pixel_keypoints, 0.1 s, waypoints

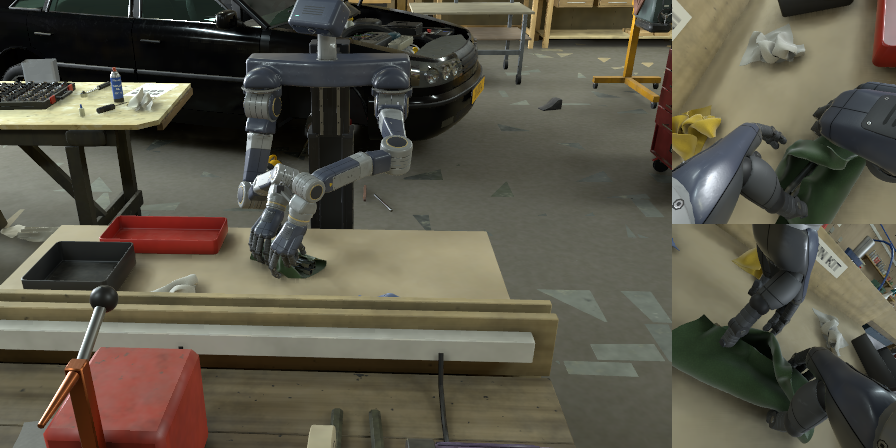R -187 94 1934, 1 90 43, -45 39 -80, 49, tips 15 14 124, 21 79 125, 4 78 125, -13 73 122, -28 74 109. L -130 107 1851, 16 70 69, 70 -57 42, 86, tips 15 4 125, 24 -97 125, 6 -97 125, -10 -40 66, -21 -39 60. Base. Camera 1744, -1 -90 -43

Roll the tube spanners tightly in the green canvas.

R434491499441540498431553502t500502500i500498499m500499500r500500500l500500500 L441514501466539500439575502t500500500i500500500m500500500r500500500l501500500 B500500500
